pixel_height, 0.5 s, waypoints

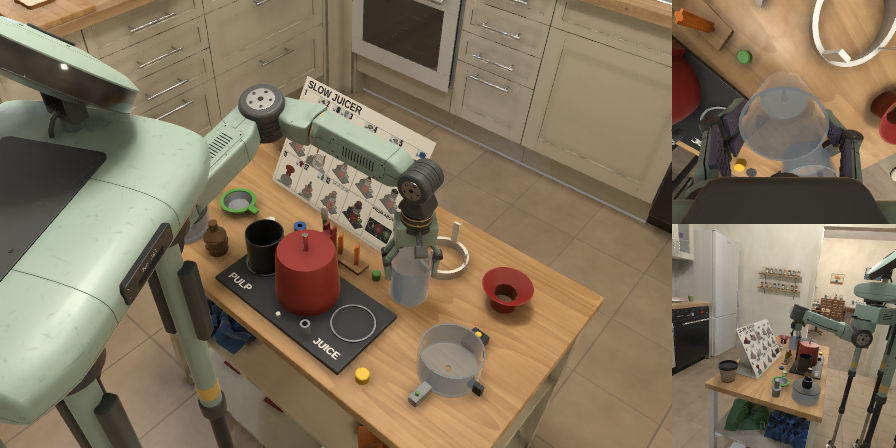R 157 995 889, 0 100 0, 100 0 5, 88. Base. Camera 1100, 0 70 72, 100 1 0

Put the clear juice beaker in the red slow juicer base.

R369284116500500500492 B500500500
